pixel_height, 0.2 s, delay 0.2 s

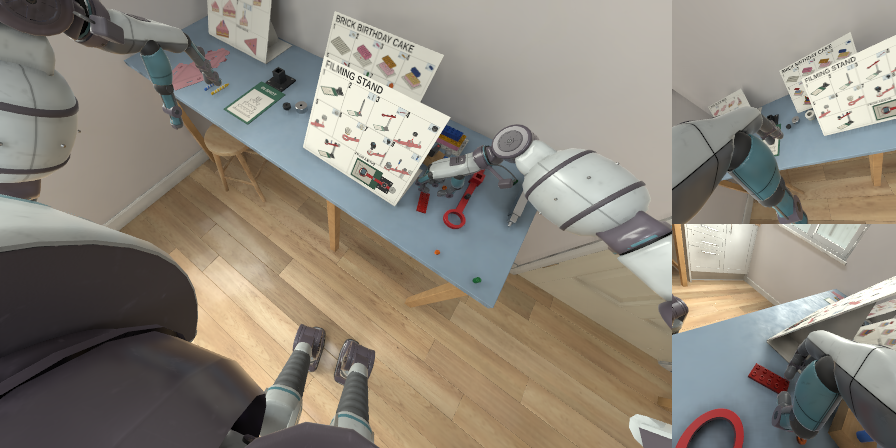R 326 649 404, -2 100 -9, -95 1 32, 11, tips 24 36 133, 26 81 135, 9 54 93. L -306 332 448, 0 100 0, -31 0 -95, 119, tips 21 14 152, 30 -130 154, 6 -130 154. Base. Camera 678, 0 91 41, 100 0 0

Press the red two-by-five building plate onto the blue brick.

R428192024500499500501t500500500i500500500m500500500 L194097347500500500500 B500500500
